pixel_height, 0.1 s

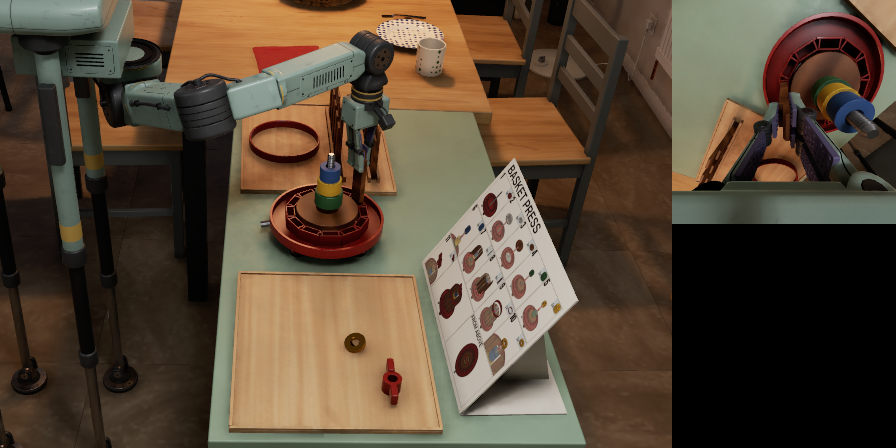R 121 1018 1628, 0 100 0, -82 0 -57, 11. Base. Camera 1187, 4 59 81, 100 -7 0

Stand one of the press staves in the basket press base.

R359164153500500500489
